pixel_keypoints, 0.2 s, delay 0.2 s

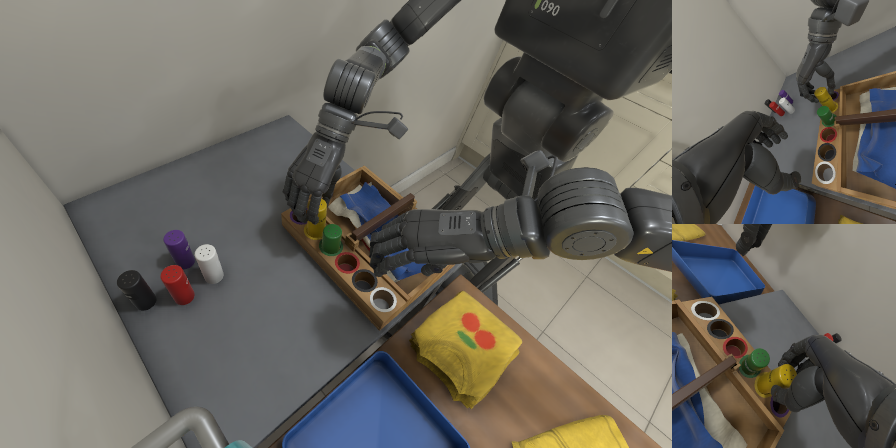R -32 -29 654, -8 62 78, -49 66 -57, 29, tips 16 27 124, 21 71 125, 4 72 126, -12 66 121, -28 69 109. L 101 53 500, -25 57 79, 94 35 4, 55, tips 15 -12 124, 21 -82 125, 4 -82 125, -13 -83 122, -27 -85 109. Base. Camera 608, 8 -62 -78

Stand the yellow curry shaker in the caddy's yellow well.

R485407507487470499477486513t501512497i500492498m500496499r500500500l500500500 L609479500593567500543538500t499500500i500500500m500500500r500500500l500500500 B500500500
